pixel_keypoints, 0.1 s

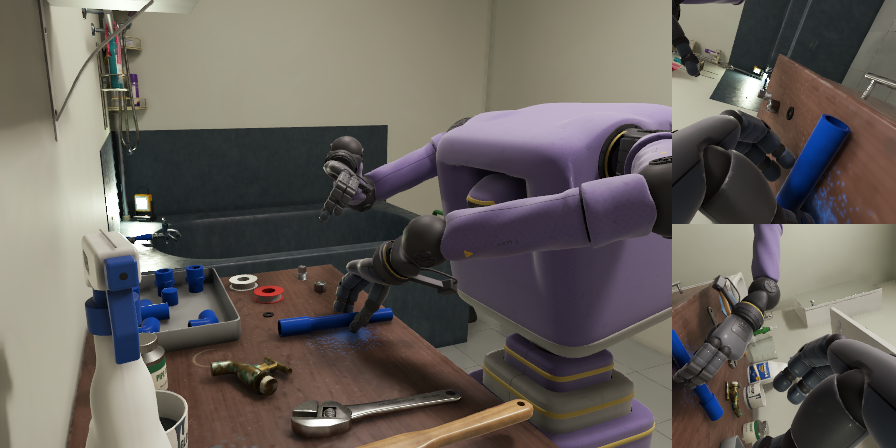R -11 -25 940, -44 81 -38, 31 -26 -91, 42, tips 17 11 105, 26 69 107, 7 69 107. L 23 145 825, -48 86 18, 32 36 -87, 39, tips 16 -13 106, 26 -67 106, 7 -67 106. Camera 1172, 0 -97 -23

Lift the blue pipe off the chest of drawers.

R521403500488485497497472503t500500500i500500500m500500500 L550540501519648507508624496t501495500i500505500m500505500
